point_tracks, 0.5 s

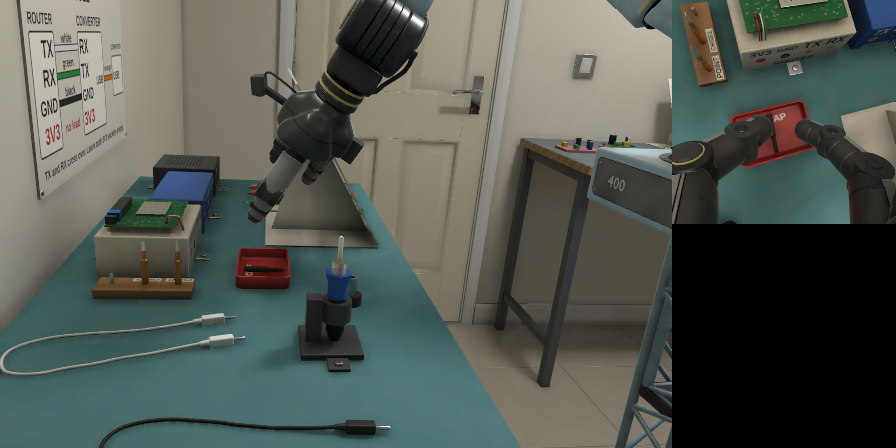R -99 -31 792, -55 71 44, 19 -41 89, 20, tips 0 -23 176, 30 123 159, 0 20 178, -30 125 157. Camera 1186, 6 -95 -31
0: (309.6, 134.0, 0.739)
1: (260.3, 206.0, 0.775)
2: (268.9, 195.5, 0.810)
3: (0.000, -0.023, 0.176)
4: (0.030, 0.123, 0.159)
5: (0.000, 0.020, 0.178)
6: (-0.030, 0.125, 0.157)

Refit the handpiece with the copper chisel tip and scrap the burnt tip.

0: (281.3, 111.7, 0.702)
1: (242.1, 188.2, 0.757)
2: (260.6, 179.7, 0.788)
3: (0.000, -0.022, 0.176)
4: (0.030, 0.125, 0.156)
6: (-0.030, 0.124, 0.157)
